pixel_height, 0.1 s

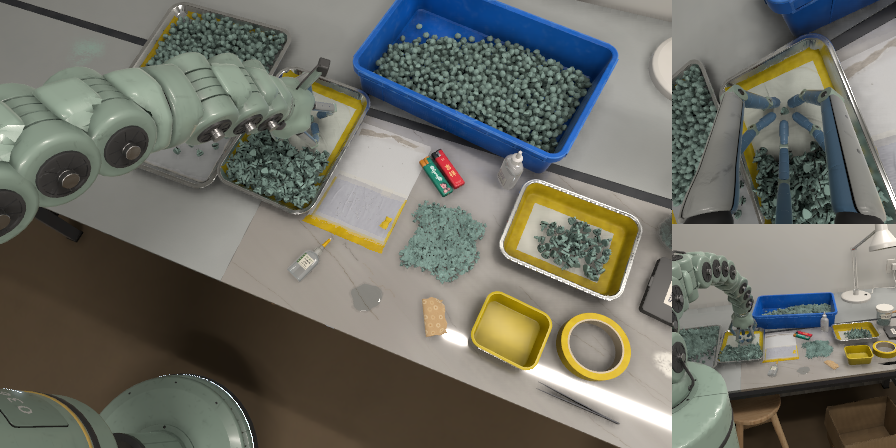R -115 784 543, 13 87 48, -24 50 -83, 27, tips 0 -19 191, 18 -6 191, 11 16 191, -11 16 192, -18 -6 192. Camera 808, -8 92 38, 100 8 0

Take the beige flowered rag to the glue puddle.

R309115024500500500501t500500500i500500500m500500500r500500500l500500500
